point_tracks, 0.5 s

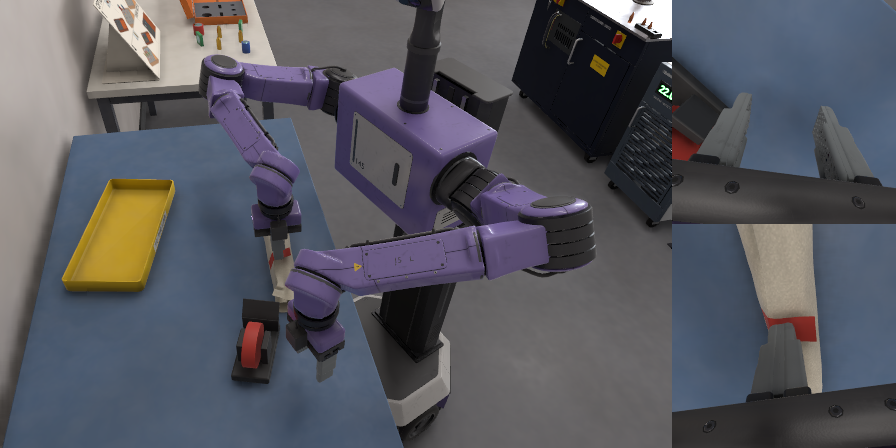R -125 59 1082, -5 73 68, 97 -12 19, 0. L -38 229 856, -6 73 68, 57 58 -58, 56. Base. Camera 844, 5 -73 -68
0: (275.1, 208.8, 1.000)
1: (272.3, 251.0, 1.080)
2: (281.5, 249.8, 1.084)
10: (314.9, 314.9, 0.774)
11: (325.4, 374.4, 0.834)
12: (301.0, 341.6, 0.878)
base: (0.000, 0.000, 0.000)

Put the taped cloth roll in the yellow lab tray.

0: (276.4, 211.5, 1.007)
1: (270.7, 253.7, 1.086)
2: (285.2, 251.9, 1.092)
10: (314.9, 314.8, 0.774)
11: (325.4, 374.3, 0.834)
12: (301.0, 341.5, 0.878)
